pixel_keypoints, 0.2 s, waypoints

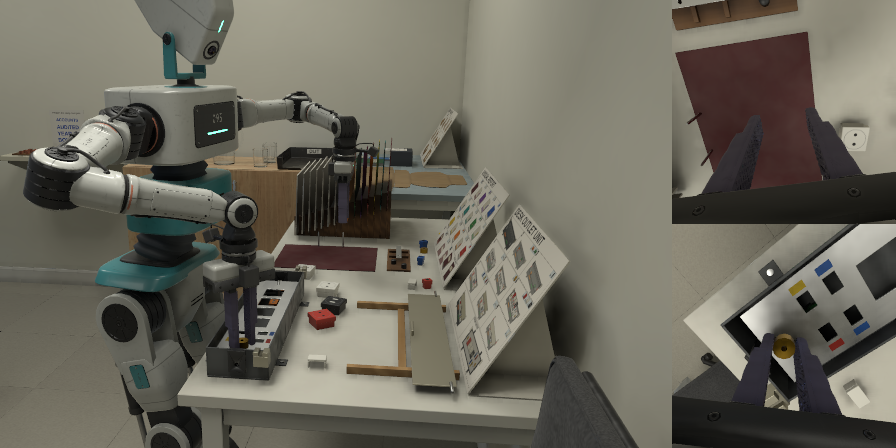R -181 224 1140, -1 97 26, 77 -16 61, 24. L 23 -23 1728, -1 96 26, -10 26 -96, 50. Base. Camera 579, 1 -97 -26

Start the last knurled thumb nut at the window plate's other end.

R404588501401677508411672495 L507427500 B500500500
